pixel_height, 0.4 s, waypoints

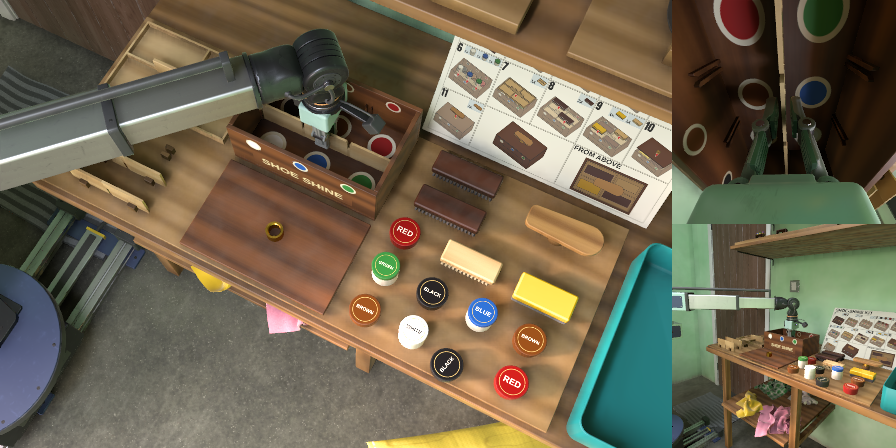R -44 1177 616, 0 100 1, -46 1 -89, 14. Base. Camera 1236, -2 93 36, 100 2 0

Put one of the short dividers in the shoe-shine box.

R317106157
